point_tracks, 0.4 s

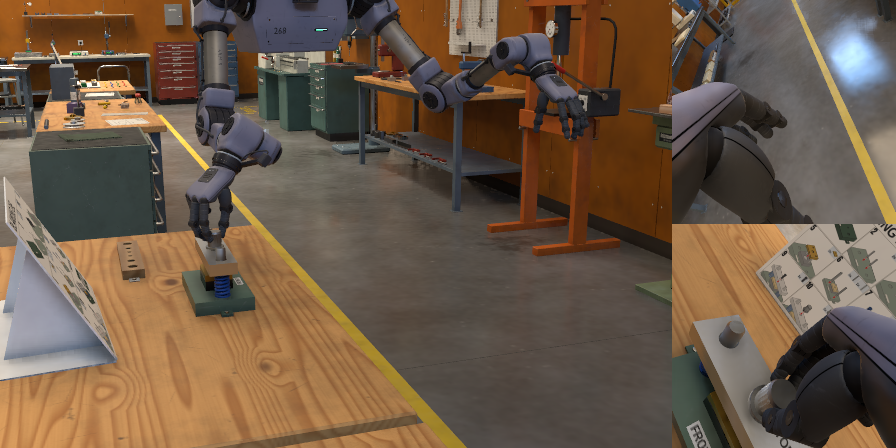R -254 20 1694, 3 97 24, -65 20 -74, 21, tips 14 27 124, 22 64 126, 5 63 125, -12 42 57, -28 39 51. L 534 -229 2000, 2 97 25, -49 -21 85, 96, tips 15 12 123, 26 -105 124, 5 -106 125, -16 -106 122, -40 -102 103. Base. Camera 571, -1 -97 -25
0: (209.3, 175.9, 1.665)
1: (220.4, 230.6, 1.710)
2: (205.3, 234.8, 1.679)
3: (0.014, 0.027, 0.124)
4: (0.022, 0.064, 0.126)
5: (0.005, 0.063, 0.125)
6: (-0.012, 0.042, 0.057)
7: (-0.028, 0.039, 0.051)
10: (554.8, 80.5, 1.971)
11: (535.7, 127.4, 2.049)
12: (569.7, 132.6, 1.951)
13: (0.015, 0.012, 0.123)
14: (0.026, -0.105, 0.124)
15: (0.005, -0.106, 0.125)
16: (-0.016, -0.106, 0.122)
17: (-0.040, -0.102, 0.103)
base: (0.000, 0.000, 0.000)

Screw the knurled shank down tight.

0: (210.0, 176.2, 1.666)
1: (219.4, 232.9, 1.695)
2: (206.6, 233.0, 1.695)
3: (0.017, 0.040, 0.121)
4: (0.021, 0.056, 0.124)
5: (0.005, 0.056, 0.122)
7: (-0.027, 0.039, 0.051)
10: (554.8, 80.4, 1.971)
11: (535.8, 127.3, 2.049)
12: (569.7, 132.6, 1.951)
